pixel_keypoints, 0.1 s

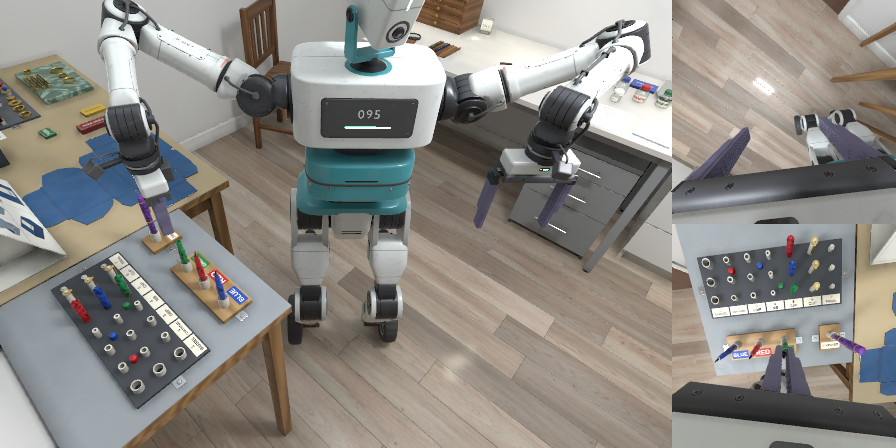R -374 6 899, -4 71 70, -54 -61 58, 8. L 367 -8 858, -4 70 71, -100 1 -6, 128. Base. Camera 831, 4 -70 -71

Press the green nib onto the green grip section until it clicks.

R323444522339509523337502518 L694426500 B500500500
